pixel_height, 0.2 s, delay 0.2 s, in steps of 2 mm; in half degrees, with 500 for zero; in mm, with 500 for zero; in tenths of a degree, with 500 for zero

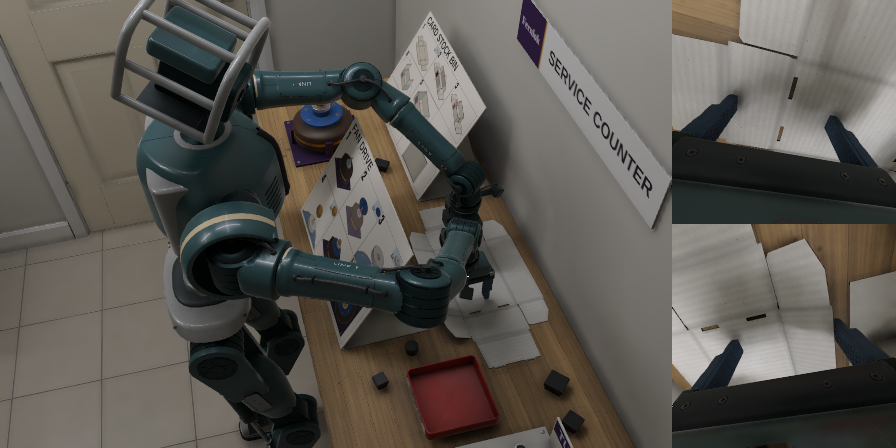R 200 1265 925, 3 100 0, -97 3 -22, 110. L 224 1279 1095, 0 100 0, 24 0 -97, 110. Base. Camera 2153, -4 74 67, 100 5 0

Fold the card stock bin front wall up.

R471288458500500500491 L459245432500501500501 B500500500
